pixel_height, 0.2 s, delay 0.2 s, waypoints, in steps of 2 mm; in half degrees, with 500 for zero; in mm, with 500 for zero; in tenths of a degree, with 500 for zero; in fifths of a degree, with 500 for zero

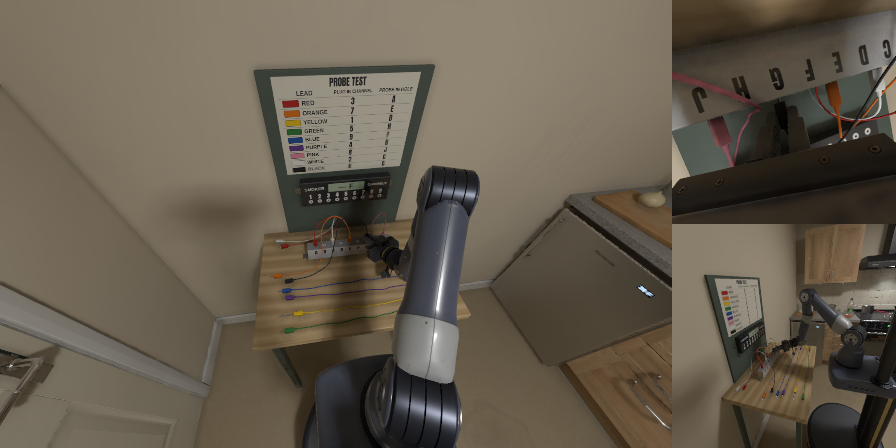R 125 664 588, -46 30 84, -88 0 -48, 12. Base. Head -8 45. Camera 1610, 0 71 71, 100 0 0

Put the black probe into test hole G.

R366238468499500499488 B500500500 E500500
